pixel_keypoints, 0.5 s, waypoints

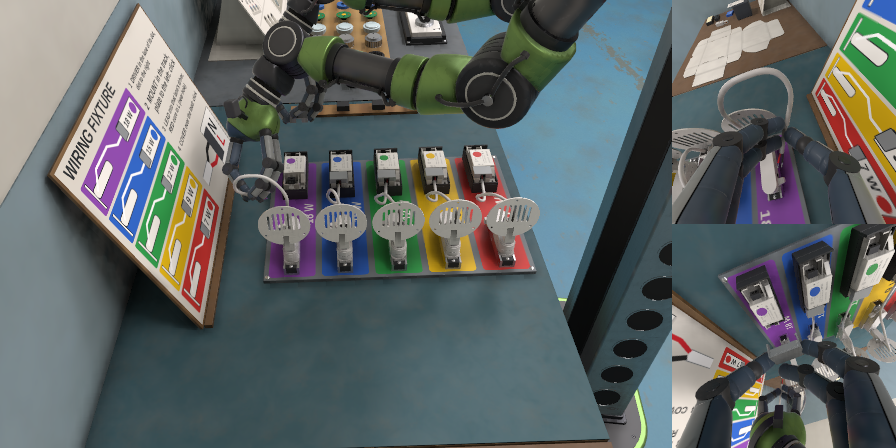R -75 -203 1110, 8 99 9, 96 -5 -27, 13, tips 0 -18 145, 12 25 146, -12 1 139. L -134 -52 960, 1 99 -15, -92 6 39, 0, tips 0 8 145, 12 -8 147, -12 -8 147. Base. Camera 764, -3 -73 -69

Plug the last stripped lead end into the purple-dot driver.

R454236500453335498464334501t500517494i500470487m500499500 L442345506434445572446447579t500476487i500520490m500520490 B499500500
